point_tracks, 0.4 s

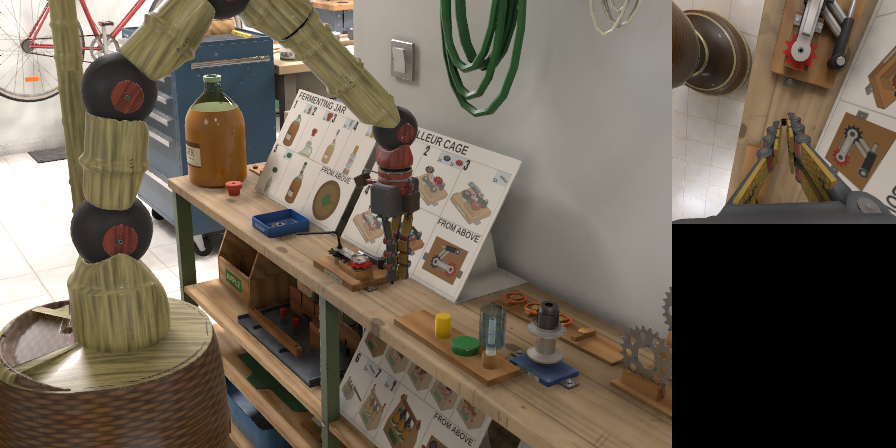R 113 88 1611, 2 94 34, 64 -27 71, 7. Base. Camera 708, -1 -94 -35
0: (393.8, 209.6, 1.570)
1: (389.4, 270.6, 1.602)
2: (397.8, 266.2, 1.621)
base: (0.000, 0.000, 0.000)

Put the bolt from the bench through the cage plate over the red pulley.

0: (374.8, 181.9, 1.614)
1: (372.2, 241.5, 1.647)
2: (377.5, 238.4, 1.662)
